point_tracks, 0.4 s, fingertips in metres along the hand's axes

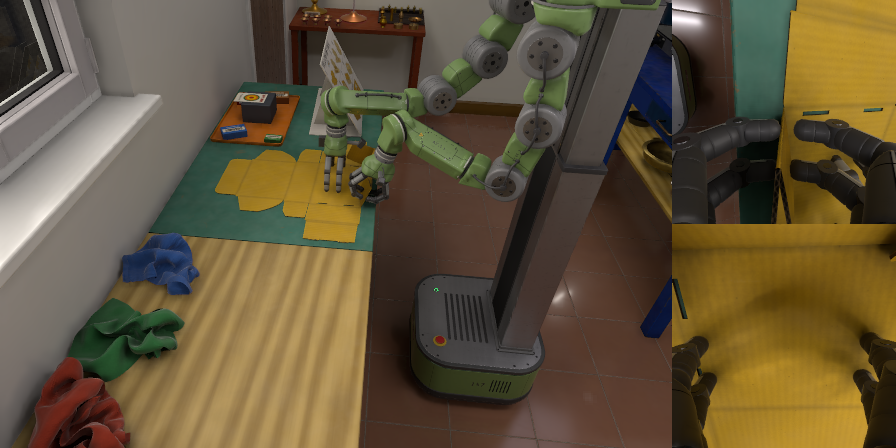R -2 -156 1586, -2 78 62, -11 62 -78, 126, tips 19 -73 147, 18 73 146, -18 73 146, -18 -73 147. L 82 -78 1476, -34 71 61, -94 -30 -18, 9, tips 18 14 128, 18 -11 127, -18 -12 127, -18 12 127. Base. Camera 877, 2 -78 -62
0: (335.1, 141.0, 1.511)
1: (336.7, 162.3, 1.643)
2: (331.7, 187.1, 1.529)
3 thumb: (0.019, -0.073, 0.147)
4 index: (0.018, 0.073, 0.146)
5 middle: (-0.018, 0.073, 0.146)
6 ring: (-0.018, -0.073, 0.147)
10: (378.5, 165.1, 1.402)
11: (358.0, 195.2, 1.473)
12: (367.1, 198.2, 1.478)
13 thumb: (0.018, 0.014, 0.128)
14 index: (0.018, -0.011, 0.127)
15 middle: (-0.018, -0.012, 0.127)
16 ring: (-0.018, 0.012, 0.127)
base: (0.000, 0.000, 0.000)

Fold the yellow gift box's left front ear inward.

0: (335.6, 144.6, 1.519)
1: (337.2, 166.3, 1.646)
2: (332.4, 189.5, 1.541)
3 thumb: (0.018, -0.069, 0.148)
4 index: (0.018, 0.069, 0.148)
5 middle: (-0.018, 0.071, 0.147)
6 ring: (-0.018, -0.070, 0.148)
10: (378.7, 165.1, 1.403)
11: (359.1, 195.3, 1.475)
12: (365.3, 197.6, 1.478)
13 thumb: (0.018, 0.009, 0.128)
14 index: (0.018, -0.006, 0.126)
15 middle: (-0.018, -0.005, 0.126)
16 ring: (-0.018, 0.005, 0.126)
